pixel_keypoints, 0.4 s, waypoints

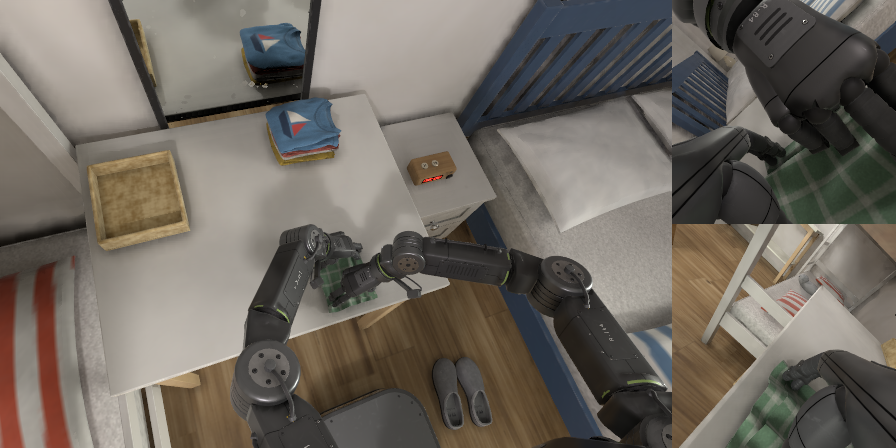R 41 167 963, -13 40 91, -93 28 -25, 81, tips 13 -11 103, 20 89 104, 5 89 106, -9 34 55, -18 32 50. L 7 90 992, -11 39 91, -93 29 -23, 81, tips 13 9 104, 20 -89 105, 6 -89 105, -8 -34 55, -18 -33 50. Base. Camera 1748, 15 -39 -91

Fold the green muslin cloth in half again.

R526583504536592503498614504t500500500i500500500m500494501r500500500l501500499 L508529503485563504518545501t500494502i500500500m499500501r500500500l501500499 B500500500
